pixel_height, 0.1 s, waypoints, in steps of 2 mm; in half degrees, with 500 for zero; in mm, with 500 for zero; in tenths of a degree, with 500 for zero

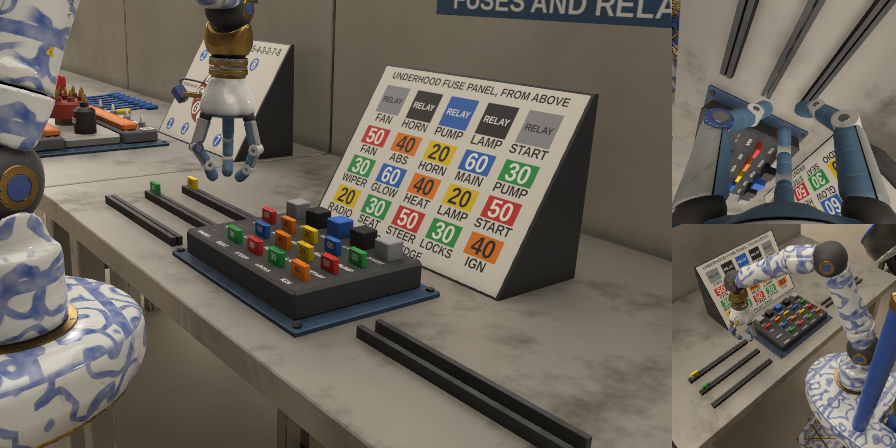R -166 277 1171, -2 100 -2, 80 3 59, 31, tips 0 -24 146, 20 12 146, -20 12 146. Base. Camera 1258, 1 29 96, 100 -3 0

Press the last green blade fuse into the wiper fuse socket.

R201162490500500501500t500500500m501499500 B500500500
